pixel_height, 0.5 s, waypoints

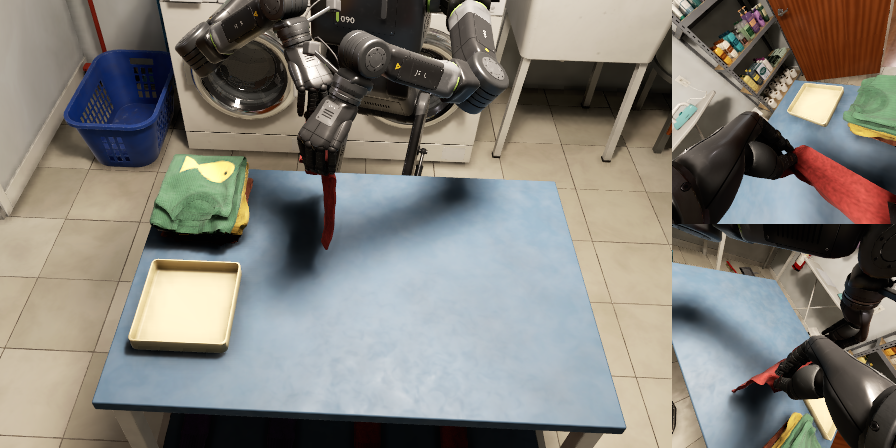R -23 771 1046, 0 100 0, 52 0 -85, 0, tips 16 39 126, 21 55 127, 6 53 126, -13 47 121, -28 49 109. L -29 771 881, -7 100 5, 59 0 81, 0, tips 21 -38 124, 22 -54 127, 3 -45 124, -13 -47 121, -27 -49 109. Base. Camera 1034, 1 73 69, 100 -2 0

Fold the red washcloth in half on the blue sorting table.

R321125222501502500500t506549469i497470485m499485492r500501500l500500500 L316179222500498500500t501455472i496530484m502508494r500499500l500500500 B500500500
